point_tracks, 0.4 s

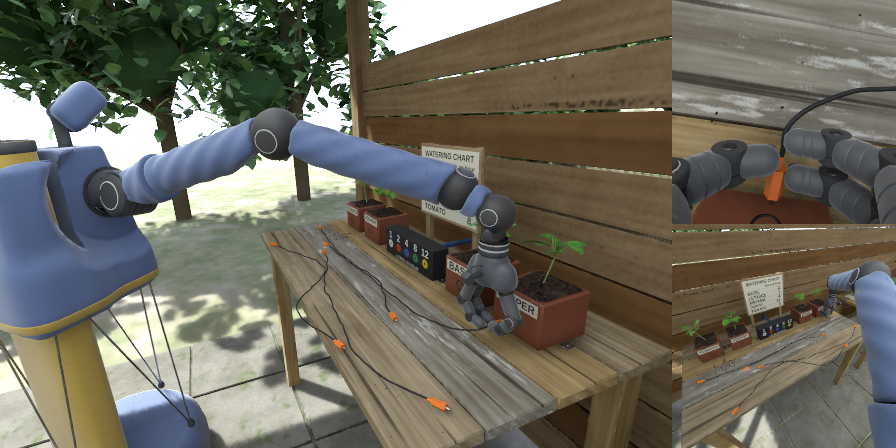R 339 230 822, 6 95 30, -44 -24 86, 2, tips 0 -15 158, 15 9 159, -15 11 160. Base. Camera 524, -7 -95 -29
0: (490.4, 277.2, 0.786)
1: (491.1, 328.5, 0.812)
2: (483.1, 323.6, 0.832)
3: (0.000, -0.015, 0.158)
4: (0.015, 0.009, 0.159)
5: (-0.015, 0.011, 0.160)
base: (0.000, 0.000, 0.000)

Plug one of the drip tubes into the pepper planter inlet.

0: (495.8, 275.7, 0.789)
1: (496.3, 326.5, 0.817)
2: (489.0, 322.2, 0.834)
3: (0.000, -0.012, 0.157)
4: (0.015, 0.008, 0.159)
5: (-0.015, 0.008, 0.159)
